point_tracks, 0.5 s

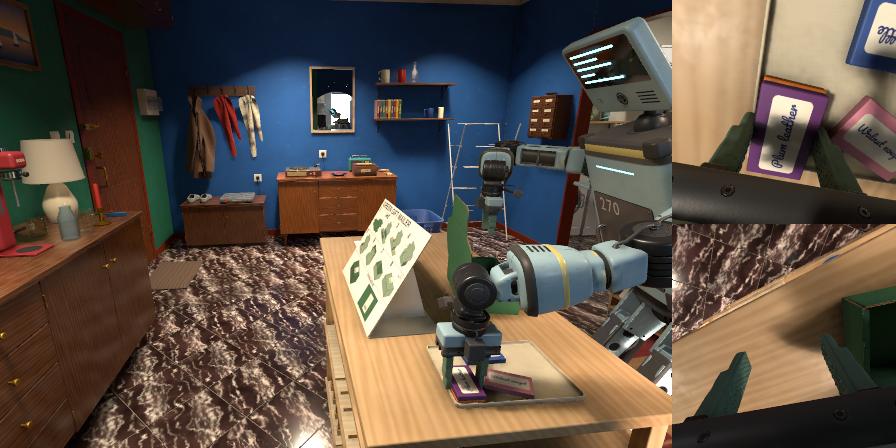R 544 16 1312, 1 96 27, -12 27 -96, 70. L 255 314 736, 0 96 27, 100 -2 4, 54. Base. Camera 1351, -1 -96 -28
0: (490.4, 194.6, 1.279)
1: (483.5, 224.1, 1.355)
2: (490.5, 231.3, 1.270)
10: (467.9, 326.9, 0.703)
11: (480.5, 379.1, 0.737)
12: (443.9, 380.3, 0.734)
base: (0.000, 0.000, 0.000)

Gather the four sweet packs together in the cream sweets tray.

0: (490.4, 194.6, 1.279)
1: (483.4, 224.1, 1.355)
2: (490.4, 231.3, 1.269)
10: (475.8, 316.8, 0.696)
11: (485.1, 368.5, 0.735)
12: (454.9, 372.6, 0.724)
